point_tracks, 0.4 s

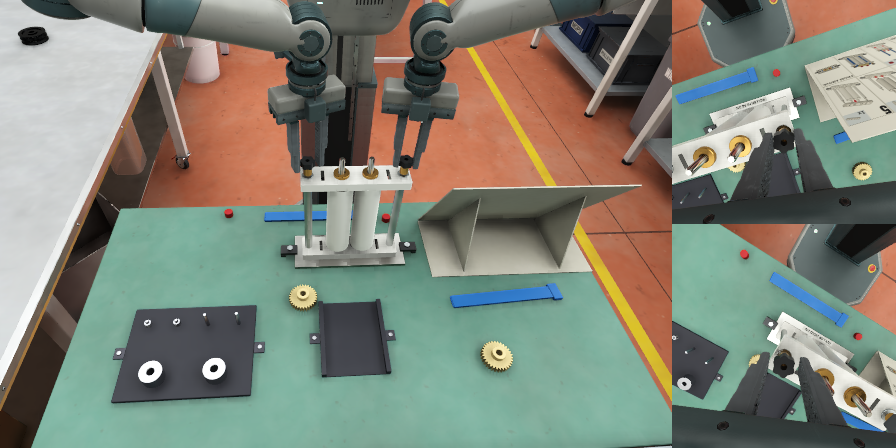R -57 -124 853, -4 67 74, 90 -30 32, 40. L 142 -129 866, -4 67 74, 99 10 -4, 28. Base. Camera 1602, 4 -67 -74
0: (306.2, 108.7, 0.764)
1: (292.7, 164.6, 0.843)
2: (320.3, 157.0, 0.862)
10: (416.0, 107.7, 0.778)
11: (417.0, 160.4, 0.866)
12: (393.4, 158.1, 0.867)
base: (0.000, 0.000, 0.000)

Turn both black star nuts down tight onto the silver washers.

0: (306.1, 108.5, 0.764)
1: (303.1, 163.0, 0.848)
2: (309.9, 158.2, 0.858)
10: (416.2, 107.7, 0.779)
11: (408.1, 162.3, 0.862)
12: (402.8, 156.4, 0.874)
